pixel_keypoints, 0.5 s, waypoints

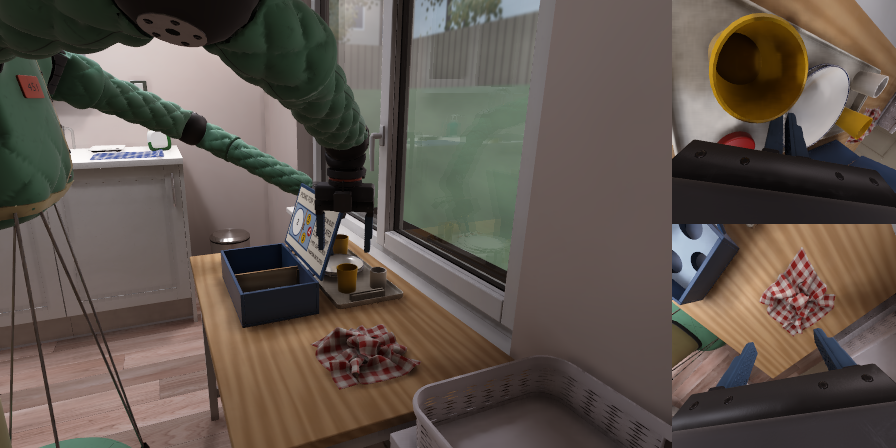R 17 40 862, -1 96 28, 99 5 -12, 80. L -22 94 1429, 21 94 -26, 32 -32 -89, 5. Base. Camera 531, 0 -96 -28

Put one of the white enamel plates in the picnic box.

R508440500 L485479495494530498491532492 B500500500
